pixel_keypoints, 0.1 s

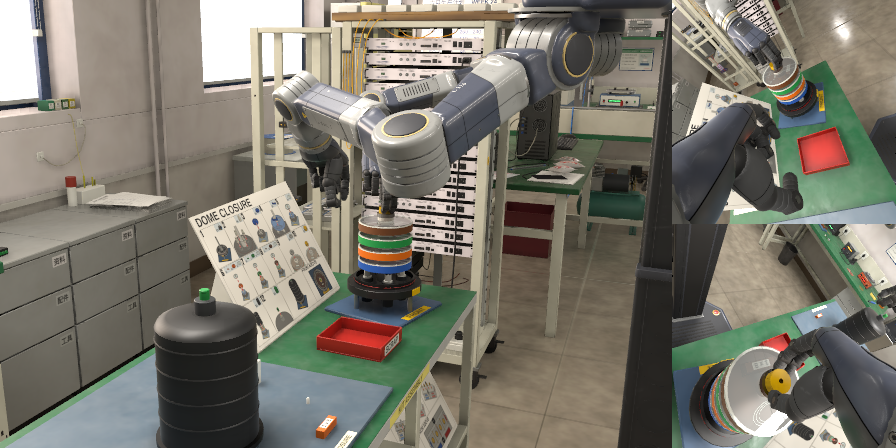R 112 -41 1632, -1 97 24, 14 24 -96, 23, tips 15 27 124, 24 66 126, 6 66 125, -10 43 56, -22 42 51. L 9 -33 1322, 14 97 21, -22 24 -95, 29, tips 16 -16 107, 16 -78 107, 6 -44 74, -10 -40 66, -22 -39 60. Base. Camera 611, 0 -97 -25

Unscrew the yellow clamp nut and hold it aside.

R550393499545469494553473505t501517496i498490497m500492497r500499500l500500500 L495375500501477498507467502t500500500i500500500m500500500r500500500l500500500 B500500500
